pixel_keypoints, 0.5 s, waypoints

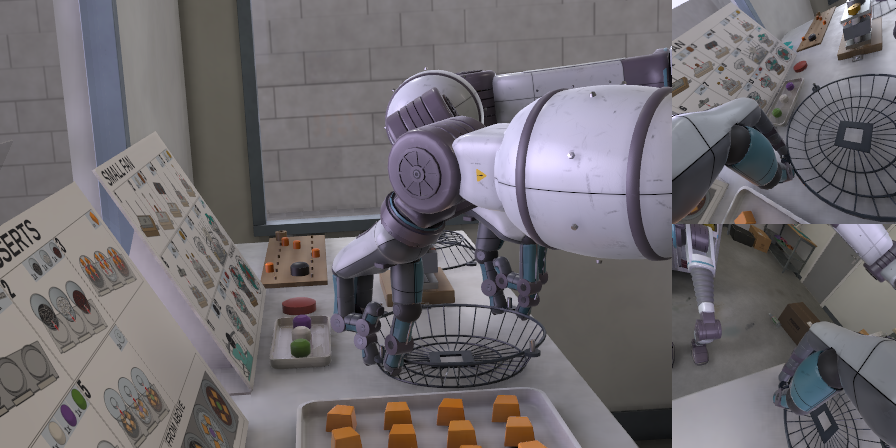R 225 100 1158, 6 98 21, 68 11 -73, 5, tips 21 39 154, 24 74 156, 9 54 93. L 50 142 1001, 5 98 21, 69 12 -72, 4, tips 21 -41 154, 24 -77 155, 9 -54 93. Base. Camera 386, -5 -98 -20

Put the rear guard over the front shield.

R671467498666602497679606500t501513495i502487495m500500494 L538520498549680499537674496t501487496i501511496m500500493 B500500500
